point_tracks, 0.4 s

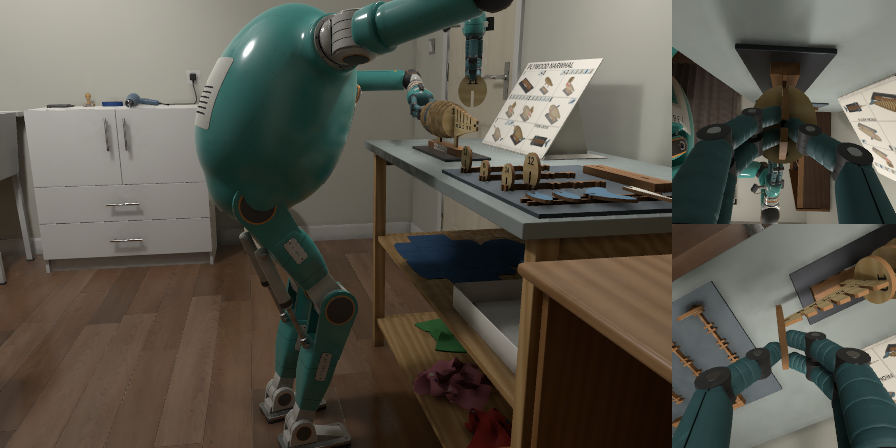R 340 -371 1434, 4 95 31, 24 -31 92, 0, tips 0 -9 145, 12 8 146, -12 9 146. L 298 -354 1867, 14 66 -74, 99 -5 14, 0, tips 0 9 145, 12 -8 146, -12 -8 146. Base. Camera 1017, -1 -97 -24
0: (473.4, 22.1, 1.397)
1: (471.8, 73.6, 1.425)
2: (472.0, 73.0, 1.443)
3: (0.000, -0.009, 0.145)
4: (0.012, 0.008, 0.146)
5: (-0.012, 0.009, 0.146)
10: (418.3, 95.0, 1.955)
11: (430.4, 113.4, 1.868)
12: (424.4, 113.6, 1.865)
13: (0.000, 0.009, 0.145)
14: (0.012, -0.008, 0.146)
15: (-0.012, -0.008, 0.146)
base: (0.000, 0.000, 0.000)

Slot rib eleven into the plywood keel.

0: (463.8, 22.0, 1.485)
1: (462.5, 70.4, 1.514)
2: (460.5, 69.9, 1.533)
3: (0.000, 0.011, 0.134)
4: (0.012, -0.008, 0.139)
5: (-0.012, -0.007, 0.139)
10: (418.2, 95.0, 1.956)
11: (430.4, 113.4, 1.869)
12: (424.4, 113.5, 1.866)
13: (0.000, -0.010, 0.135)
14: (0.012, 0.009, 0.137)
15: (-0.012, 0.008, 0.138)
